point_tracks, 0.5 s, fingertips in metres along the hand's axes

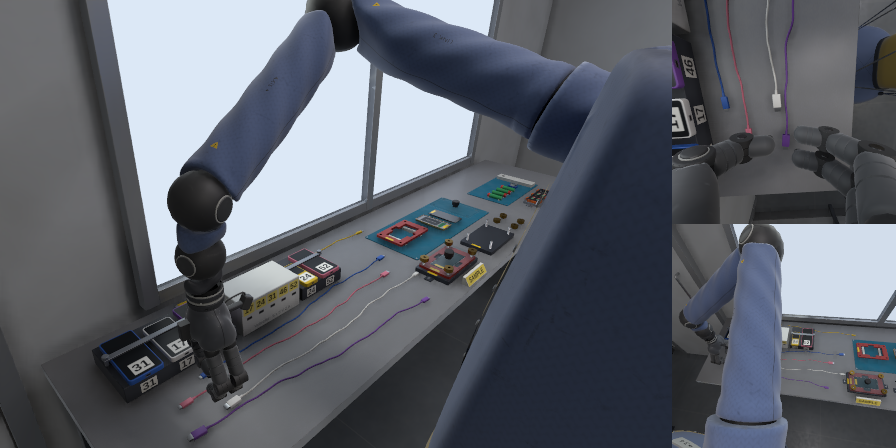R -220 285 780, -4 90 44, 65 36 -67, 20, tips 0 -22 159, 15 20 160, -15 20 160. Base. Camera 707, 4 -90 -44
0: (208.4, 327.5, 0.727)
1: (209.5, 373.0, 0.793)
2: (219.5, 386.2, 0.766)
3 thumb: (0.000, -0.022, 0.159)
4 index: (0.015, 0.020, 0.160)
5 middle: (-0.015, 0.020, 0.160)
base: (0.000, 0.000, 0.000)

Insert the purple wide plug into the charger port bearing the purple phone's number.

0: (209.3, 327.1, 0.728)
1: (210.2, 372.8, 0.794)
2: (220.2, 385.9, 0.767)
4 index: (0.015, 0.021, 0.160)
5 middle: (-0.015, 0.021, 0.160)
base: (0.000, 0.031, 0.006)
